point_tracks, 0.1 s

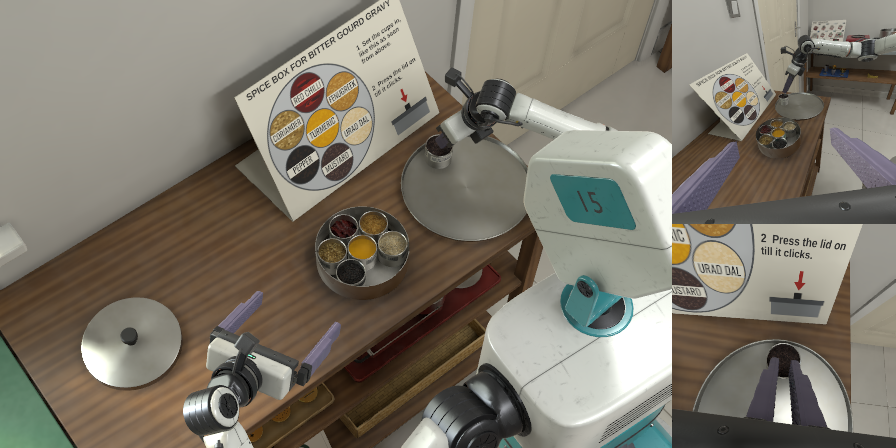R 226 -175 2116, -24 19 95, 80 -52 31, 16. L -66 147 1646, 42 -44 80, 90 33 -29, 128. Base. Camera 1785, -2 -54 -84
0: (467.1, 120.5, 2.002)
1: (439.0, 141.6, 2.110)
2: (452.3, 133.0, 2.121)
10: (257.8, 356.0, 1.550)
11: (335.5, 332.2, 1.625)
12: (253.1, 298.9, 1.667)
base: (0.000, 0.000, 0.000)

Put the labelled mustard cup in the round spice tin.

0: (466.1, 120.9, 2.006)
1: (438.0, 141.9, 2.114)
2: (451.3, 133.4, 2.125)
10: (257.8, 355.9, 1.550)
11: (335.6, 332.2, 1.625)
12: (253.1, 298.8, 1.667)
